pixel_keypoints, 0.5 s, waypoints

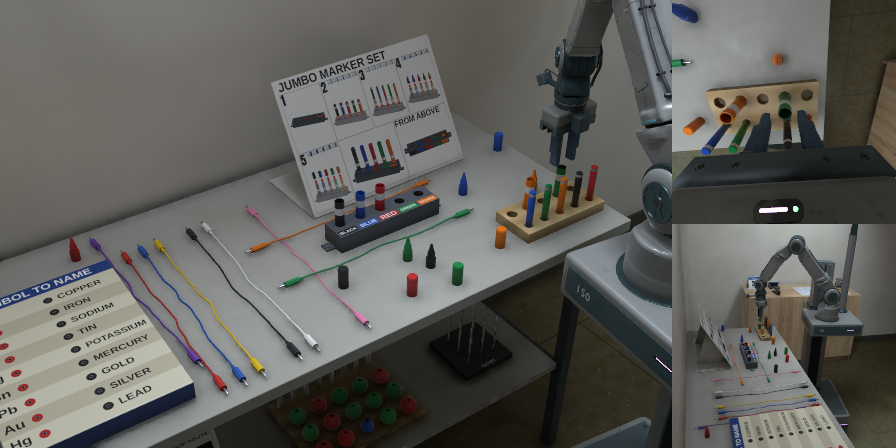R 475 -141 1804, 3 82 57, 85 -32 43, 34. Base. Camera 1055, -2 -82 -58

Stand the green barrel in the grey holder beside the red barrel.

R729344512712426512731415512 B500500500
